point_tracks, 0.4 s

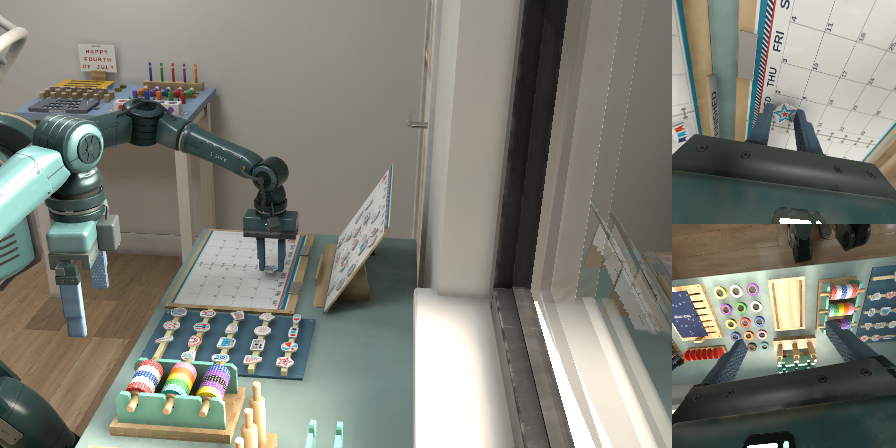R -311 98 996, -2 91 41, -5 -41 91, 110. L -139 88 1709, -2 91 41, -100 -5 7, 30. Base. Camera 795, 2 -91 -41
0: (76.6, 213.0, 0.947)
1: (74.8, 328.0, 0.937)
2: (99.3, 276.4, 1.055)
10: (269.9, 212.7, 1.660)
11: (259.4, 263.1, 1.711)
12: (282.1, 264.4, 1.707)
base: (0.000, 0.000, 0.000)

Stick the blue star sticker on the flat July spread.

10: (269.5, 217.9, 1.664)
11: (259.7, 268.0, 1.715)
12: (281.1, 269.3, 1.711)
